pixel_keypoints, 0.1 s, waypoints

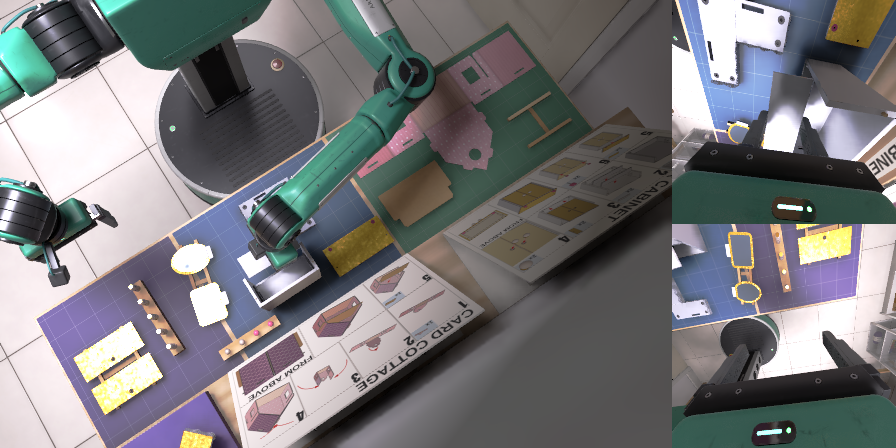R -458 28 1030, 0 20 98, -83 54 -11, 110. L -139 59 1189, -17 30 94, 55 82 -16, 47. Base. Camera 1288, 0 -20 -98

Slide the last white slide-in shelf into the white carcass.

R214502500278492500215551500 L427531494441562500426528498 B500500500
